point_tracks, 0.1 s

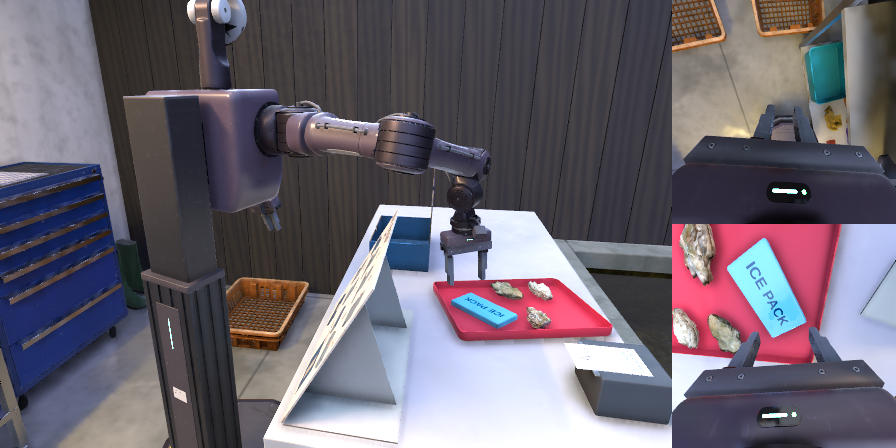R 320 130 1068, 10 95 30, -98 15 -13, 70. L -230 11 1614, 29 86 43, 84 -2 -53, 26. Base. Camera 1342, -2 -95 -31
0: (464.5, 229.8, 1.032)
1: (482.4, 272.9, 1.074)
2: (447.8, 278.9, 1.062)
10: (261.4, 197.4, 1.563)
11: (277.9, 225.8, 1.602)
12: (268.3, 226.0, 1.626)
base: (0.000, 0.000, 0.000)

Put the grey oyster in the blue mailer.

0: (488.4, 232.5, 1.010)
1: (505.6, 279.2, 1.041)
2: (468.2, 281.9, 1.040)
10: (261.4, 197.5, 1.563)
11: (277.9, 225.8, 1.602)
12: (268.3, 226.1, 1.627)
